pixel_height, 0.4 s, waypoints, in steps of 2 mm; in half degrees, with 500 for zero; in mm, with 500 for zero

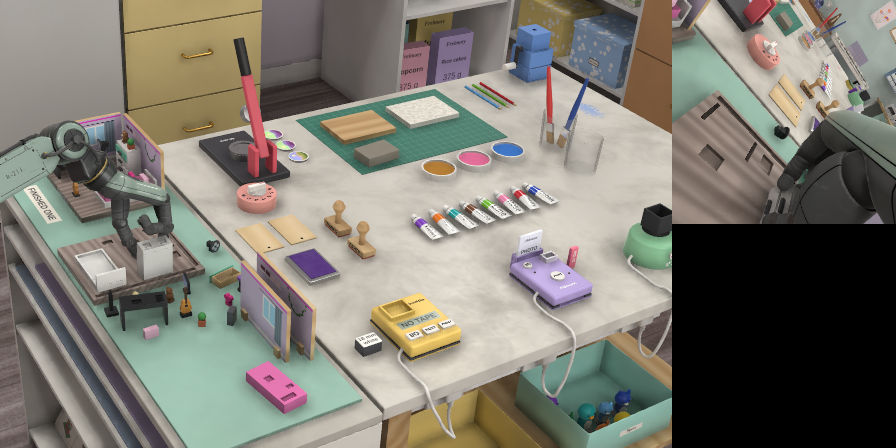R -290 1126 1705, 16 96 -23, 86 -3 50, 15, tips 19 32 149, 20 79 150, 8 52 89, -13 48 79. Camera 1951, 3 53 85, 100 -5 0

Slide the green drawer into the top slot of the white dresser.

R146238418500500500513t500491500i499511500m500500500r500500500
